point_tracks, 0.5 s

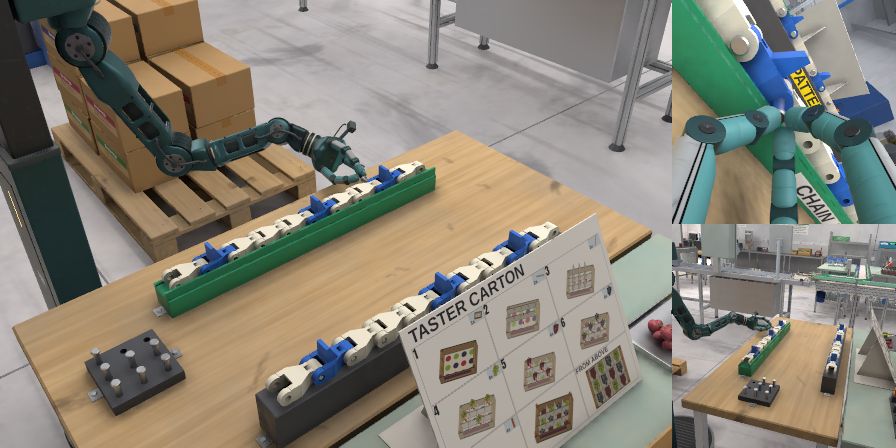R 50 -119 1604, 60 46 -65, -71 -7 -70, 5, tips 0 -12 152, 8 5 153, -10 6 153. Base. Camera 921, -4 -80 -59
0: (325.8, 152.1, 1.682)
1: (360.0, 172.7, 1.613)
2: (352.5, 171.4, 1.595)
3: (0.000, -0.012, 0.152)
4: (0.008, 0.005, 0.153)
5: (-0.010, 0.006, 0.153)
base: (0.000, 0.000, 0.000)

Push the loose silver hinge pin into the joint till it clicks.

0: (329.9, 154.7, 1.671)
1: (363.8, 175.6, 1.600)
2: (357.9, 174.6, 1.586)
3: (0.000, -0.007, 0.152)
4: (0.003, 0.002, 0.152)
5: (-0.004, 0.002, 0.151)
base: (0.000, 0.000, 0.001)
